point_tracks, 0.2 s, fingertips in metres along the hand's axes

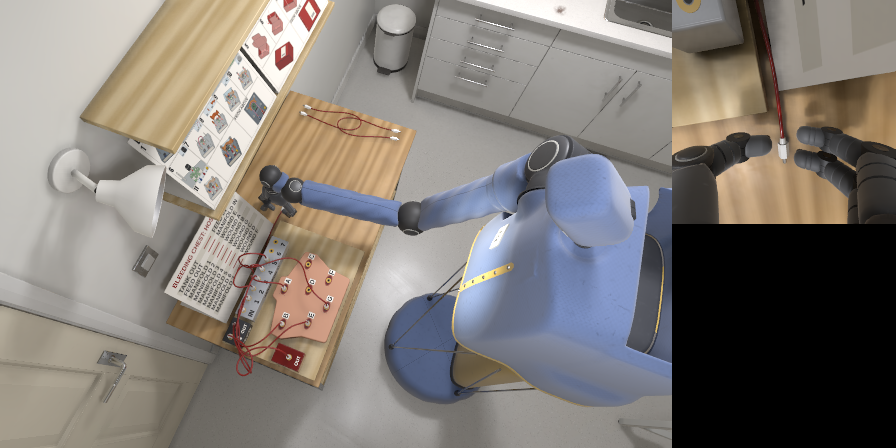R -224 -59 1739, 1 40 92, -82 -52 23, 26, tips 0 -25 159, 15 23 160, -15 23 160. Base. Camera 2438, 0 -38 -93
0: (275.0, 194.4, 1.629)
1: (283.6, 211.1, 1.733)
2: (274.5, 205.2, 1.744)
3 thumb: (0.000, -0.025, 0.159)
4 index: (0.015, 0.023, 0.160)
5 middle: (-0.015, 0.023, 0.160)
base: (0.000, 0.000, 0.000)

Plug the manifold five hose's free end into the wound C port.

0: (275.3, 194.7, 1.630)
1: (283.8, 211.2, 1.735)
2: (274.6, 205.3, 1.745)
3 thumb: (0.000, -0.026, 0.158)
4 index: (0.015, 0.024, 0.160)
